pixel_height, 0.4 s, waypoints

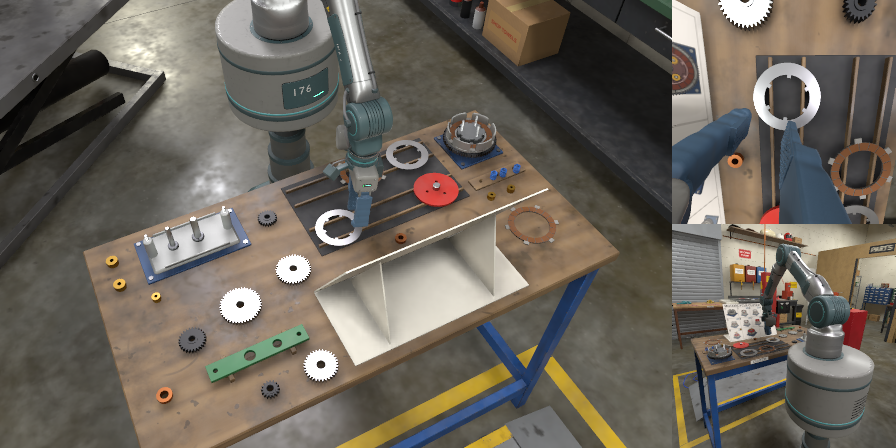R 31 1015 899, -9 100 -3, -17 2 99, 41. Base. Camera 1084, -1 77 64, 100 1 0

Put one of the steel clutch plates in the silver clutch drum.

R340216062516477494500
